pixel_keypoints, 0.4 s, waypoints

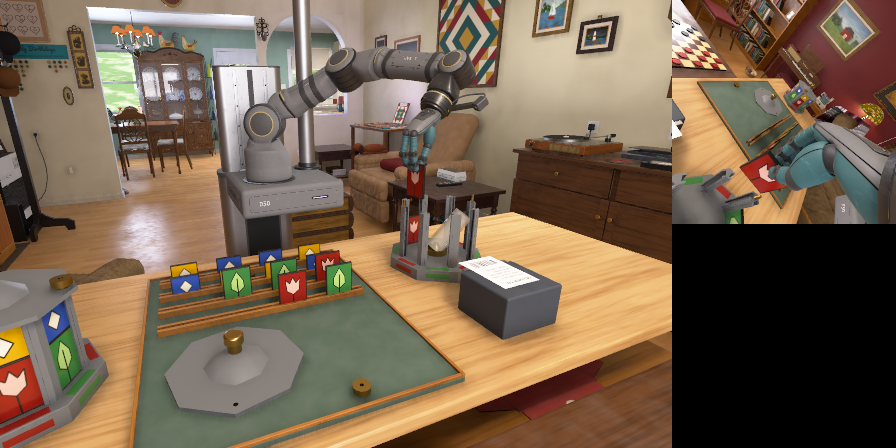R 165 -119 807, -2 95 30, -83 15 -53, 0, tips 14 33 104, 18 46 105, 4 45 105. Base. Camera 381, -2 -95 -32

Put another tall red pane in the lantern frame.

R583326504582417501576418505t501513495i499491497m501497498 B501499500
